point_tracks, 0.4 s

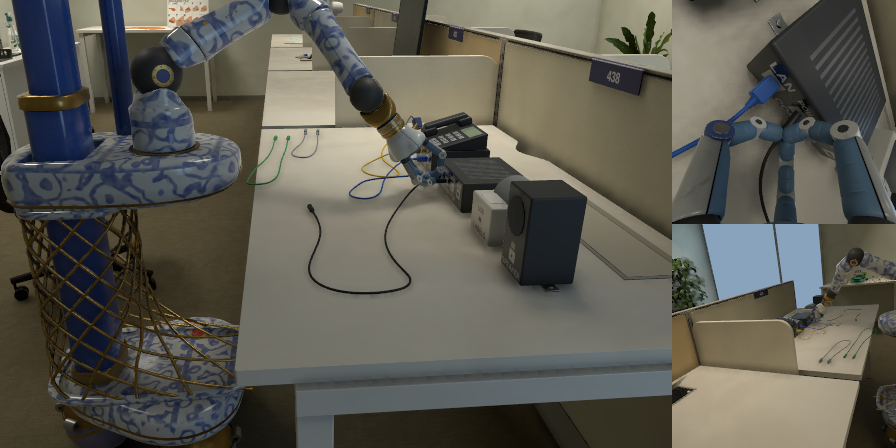R 225 -98 1350, 63 73 26, 35 3 -94, 2, tips 0 -10 131, 7 3 129, -7 7 133. Base. Camera 1195, 0 -93 -37
0: (401.7, 140.2, 1.318)
1: (430.8, 180.5, 1.360)
2: (435.7, 180.2, 1.339)
3: (0.000, -0.010, 0.131)
4: (0.007, 0.003, 0.129)
5: (-0.007, 0.007, 0.133)
base: (0.000, 0.000, 0.000)

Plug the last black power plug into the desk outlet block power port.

0: (401.5, 140.2, 1.318)
1: (429.1, 180.6, 1.367)
2: (437.1, 180.1, 1.333)
3: (0.000, -0.016, 0.133)
4: (0.014, 0.009, 0.132)
5: (-0.014, 0.009, 0.132)
